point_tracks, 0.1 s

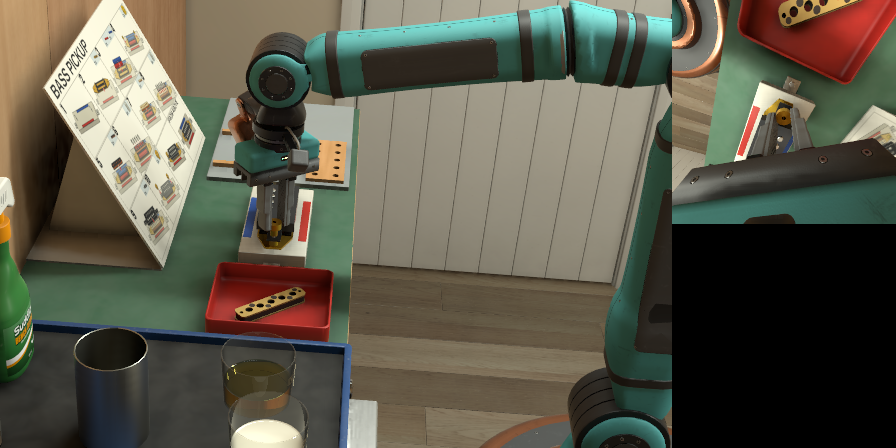R -87 -8 1584, -7 86 50, -83 23 -51, 19. Camera 858, 7 -86 -50
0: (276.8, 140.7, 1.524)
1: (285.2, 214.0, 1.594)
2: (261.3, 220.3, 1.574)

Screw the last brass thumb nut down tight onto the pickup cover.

0: (276.9, 141.5, 1.524)
1: (280.6, 218.5, 1.584)
2: (266.2, 217.2, 1.584)
